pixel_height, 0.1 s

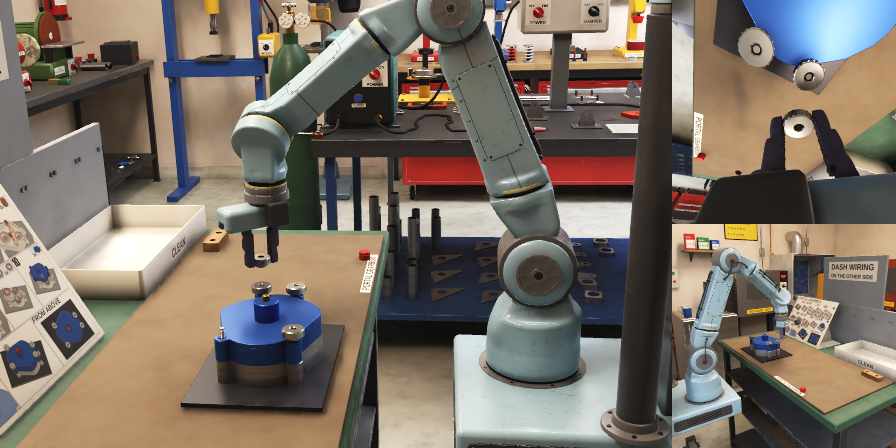R -119 429 1223, -1 100 1, -85 -1 -53, 29. Base. Camera 563, -1 30 95, 100 3 0

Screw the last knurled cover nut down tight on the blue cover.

R255259144500455500472 B500500500
